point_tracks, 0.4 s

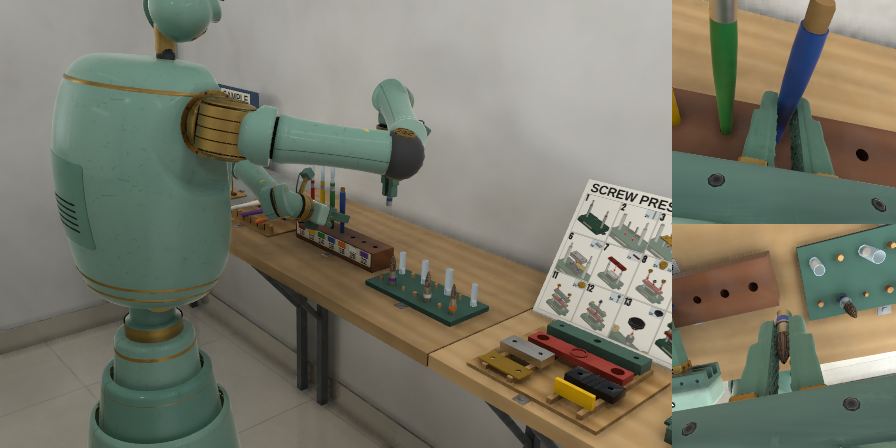R 123 -76 1575, -1 94 33, 62 26 -74, 10. L 15 -17 1735, 73 16 67, 62 26 -74, 12. Base. Camera 647, 1 -94 -33
0: (390.7, 138.4, 1.536)
1: (384.4, 188.6, 1.586)
2: (393.2, 191.5, 1.564)
10: (305.0, 207.9, 1.655)
11: (344.9, 218.0, 1.723)
12: (337.0, 214.8, 1.747)
base: (0.000, 0.000, 0.000)

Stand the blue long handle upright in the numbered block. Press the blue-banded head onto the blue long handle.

0: (390.7, 138.5, 1.536)
1: (385.8, 189.1, 1.583)
2: (391.9, 191.1, 1.568)
10: (305.2, 208.0, 1.655)
11: (346.5, 218.8, 1.720)
12: (335.8, 214.4, 1.751)
